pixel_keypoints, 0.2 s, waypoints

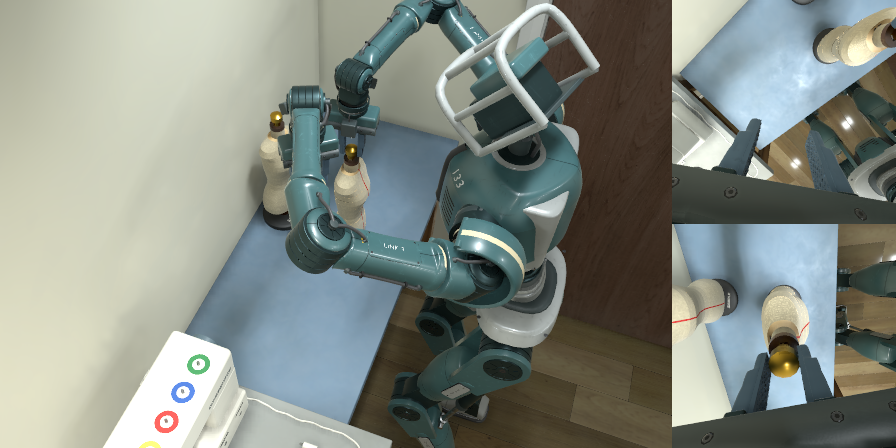R 35 -170 1686, -1 64 77, 97 19 -14, 29. L -53 -89 1513, 0 63 78, 96 -23 18, 49. Base. Camera 1567, 0 -63 -78

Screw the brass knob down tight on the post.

R516327500507380503521394497 L471370500 B500500500
